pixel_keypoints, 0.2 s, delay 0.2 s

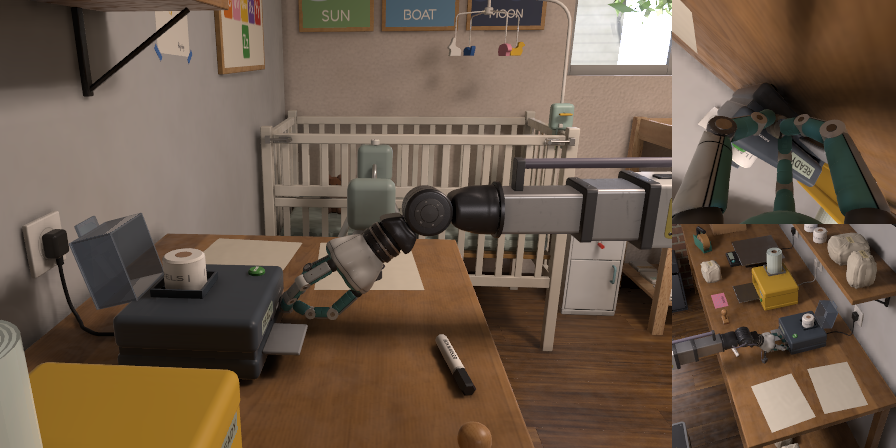R -62 125 840, -80 59 13, 23 49 -84, 14, tips 0 -20 146, 3 2 138, -18 12 146. Camera 408, -1 -96 -30

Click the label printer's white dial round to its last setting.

R518544528458616496461623507t500518491i496497498m520483486
